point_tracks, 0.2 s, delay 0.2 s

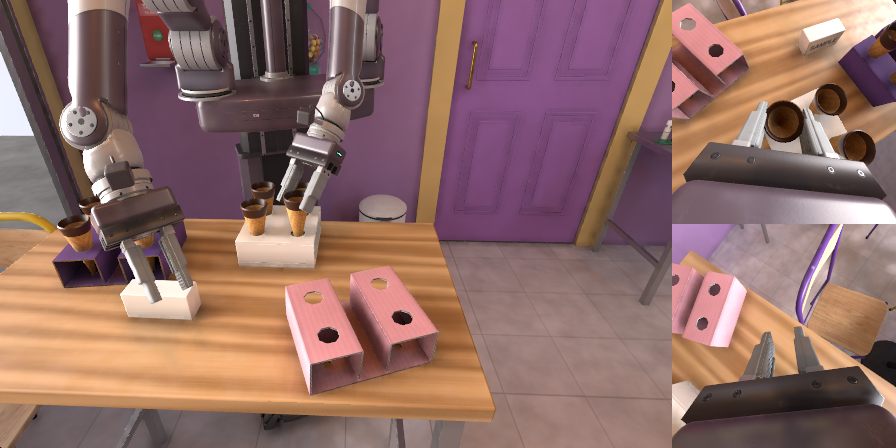R -216 81 504, 41 91 1, -74 33 -58, 30. L -75 -43 723, -40 92 -6, -79 -31 53, 46. Base. Camera 1307, 0 -86 -50
0: (130.1, 200.8, 0.503)
1: (186.7, 277.5, 0.518)
2: (148.4, 294.1, 0.489)
10: (320.5, 141.6, 0.730)
11: (282.0, 195.3, 0.740)
12: (308.2, 205.1, 0.705)
base: (0.000, 0.000, 0.000)

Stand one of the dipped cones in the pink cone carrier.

0: (130.2, 200.3, 0.503)
1: (186.8, 277.0, 0.519)
2: (148.5, 293.5, 0.490)
10: (328.2, 105.8, 0.676)
11: (287.7, 164.9, 0.682)
12: (316.6, 173.1, 0.651)
